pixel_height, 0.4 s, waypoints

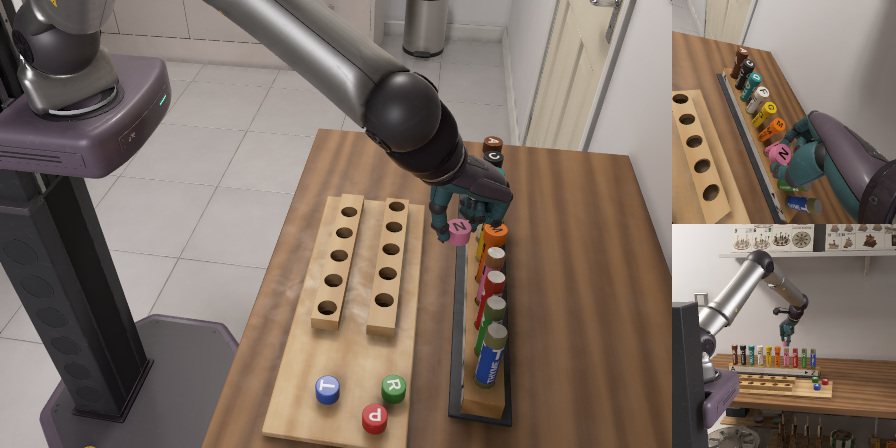R 156 504 575, -1 100 0, 90 0 44, 16, tips 15 25 124, 15 67 125, 7 44 69, -10 41 61, -21 40 55. Base. Camera 685, 0 65 76, 100 1 0

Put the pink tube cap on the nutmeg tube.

R499236167500530499485t500505499i500495499m500500500r500500501l500500500 B500500500
